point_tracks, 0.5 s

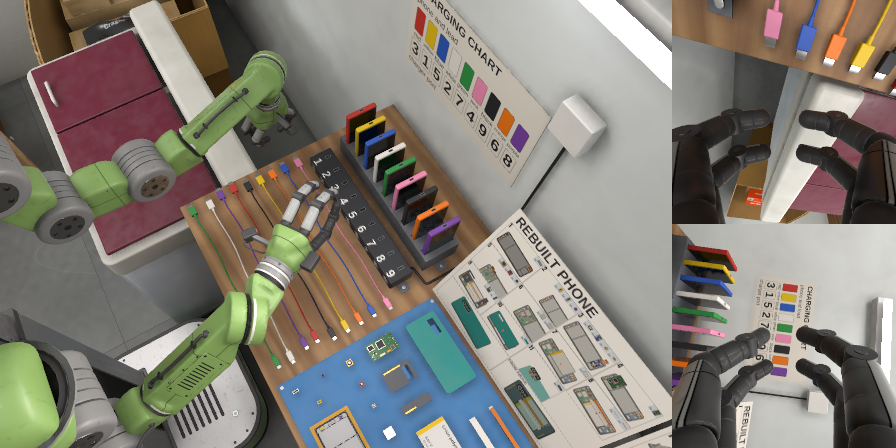R -20 -46 939, 50 -77 40, -12 -52 -85, 24, tips 18 -20 147, 18 20 147, -18 20 147, -18 -20 147. L -165 -229 1316, -9 28 96, -74 63 -25, 24, tips 18 20 130, 18 -20 131, -18 -20 131, -18 20 131. Base. Camera 1172, -2 -42 -91
0: (287.4, 251.2, 0.891)
1: (325.5, 203.8, 0.958)
2: (322.0, 189.8, 0.921)
3: (0.018, -0.020, 0.147)
4: (0.018, 0.020, 0.147)
5: (-0.018, 0.020, 0.147)
6: (-0.018, -0.020, 0.147)
10: (266.4, 105.9, 1.201)
11: (261.1, 134.9, 1.310)
12: (274.7, 124.5, 1.321)
13: (0.018, 0.020, 0.130)
14: (0.018, -0.020, 0.131)
15: (-0.018, -0.020, 0.131)
16: (-0.018, 0.020, 0.131)
base: (0.000, 0.000, 0.000)

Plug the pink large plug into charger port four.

0: (276.5, 258.1, 0.955)
1: (309.4, 236.3, 1.058)
2: (301.1, 216.9, 1.043)
10: (284.3, 119.5, 1.202)
11: (276.6, 143.9, 1.314)
12: (292.0, 135.8, 1.323)
13: (0.018, 0.020, 0.131)
